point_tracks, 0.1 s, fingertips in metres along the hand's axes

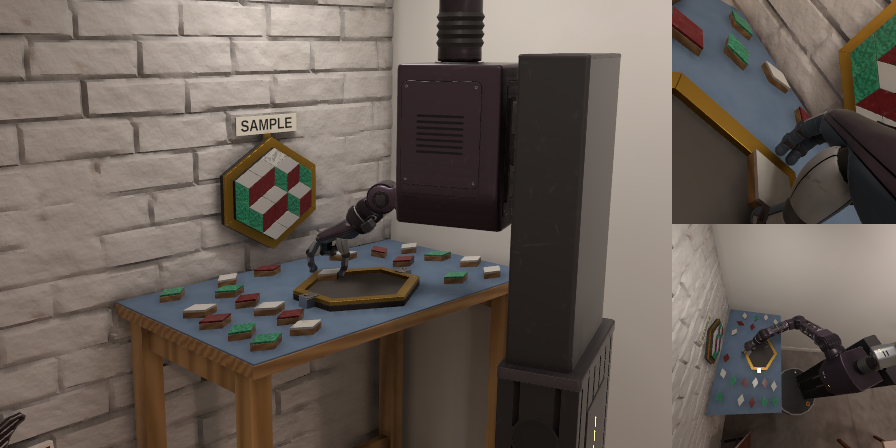R -18 96 1735, -13 96 26, -95 -19 25, 48, tips 13 9 105, 20 70 105, 5 69 106, -8 34 56, -18 33 50. Base. Camera 494, 0 -98 -21
0: (333.5, 214.1, 1.703)
1: (341.8, 271.7, 1.726)
2: (311.3, 265.1, 1.743)
3 thumb: (0.013, 0.009, 0.105)
4 index: (0.020, 0.070, 0.105)
5 middle: (0.005, 0.069, 0.106)
6 ring: (-0.008, 0.034, 0.056)
7 little: (-0.018, 0.033, 0.050)
base: (0.000, 0.000, 0.000)

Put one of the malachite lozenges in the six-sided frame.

0: (335.7, 206.7, 1.699)
1: (343.7, 264.6, 1.721)
2: (313.8, 257.8, 1.740)
6 ring: (-0.008, 0.034, 0.055)
